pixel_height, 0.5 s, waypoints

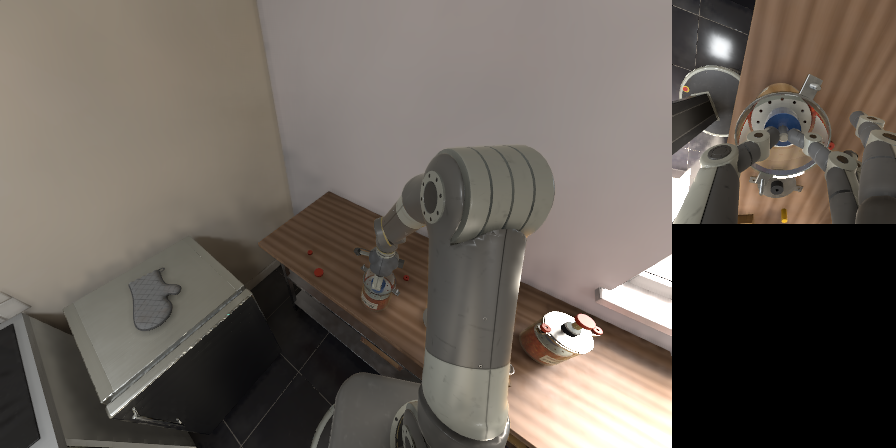R 163 736 463, 3 100 5, 38 -6 92, 9, tips 0 -18 175, 30 94 176, 0 14 178, -30 97 176. Base. Camera 883, 0 69 72, 100 0 0

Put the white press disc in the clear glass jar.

R379275170500500500514t500493500i500514493m500508500r500514492 B500500500
